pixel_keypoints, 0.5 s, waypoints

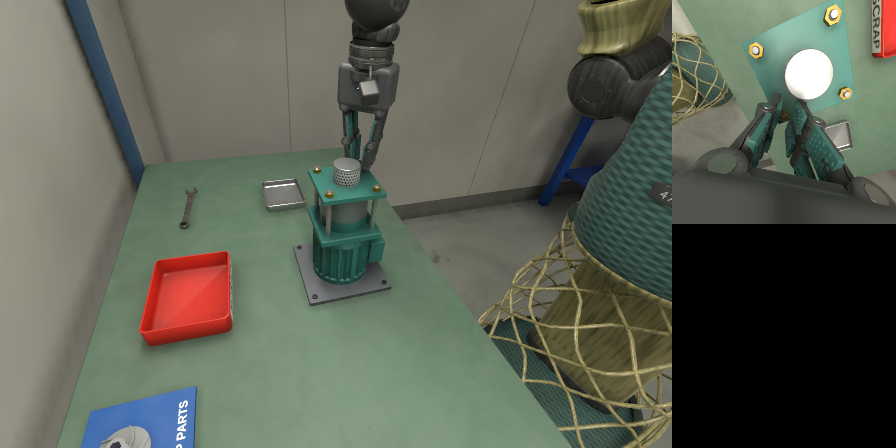R 43 -118 560, -4 79 62, -93 -25 26, 16. Camera 1234, 5 -79 -61

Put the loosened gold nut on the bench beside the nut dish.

R531288500530398504518395496
